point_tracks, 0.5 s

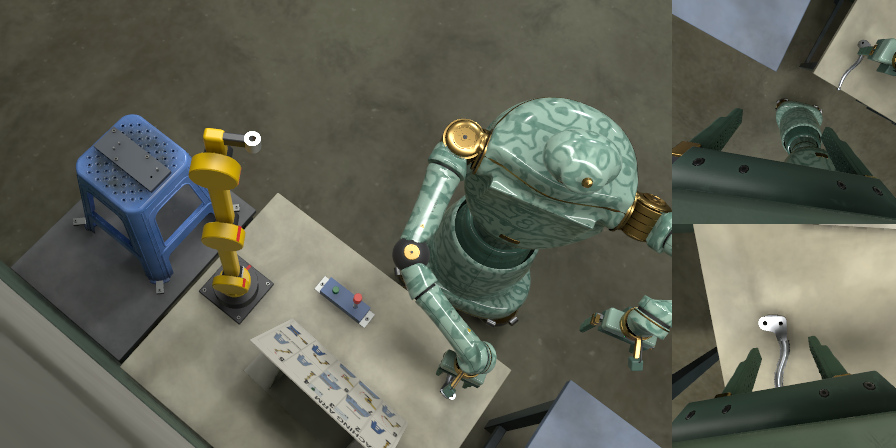R 310 407 1816, -12 43 89, -90 -43 9, 66. L 632 263 1584, -7 35 93, -92 -39 8, 110. Base. Camera 1877, 7 -35 -93
0: (464.8, 365.2, 1.709)
1: (466.7, 383.8, 1.813)
2: (436.9, 369.3, 1.820)
10: (632.4, 325.5, 1.472)
11: (581.4, 325.3, 1.590)
12: (634.7, 347.9, 1.579)
base: (0.000, 0.000, 0.000)

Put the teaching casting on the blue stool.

0: (464.4, 365.5, 1.717)
1: (465.8, 384.4, 1.819)
2: (436.7, 368.7, 1.828)
10: (632.5, 325.4, 1.472)
11: (581.4, 325.3, 1.590)
12: (634.8, 347.8, 1.579)
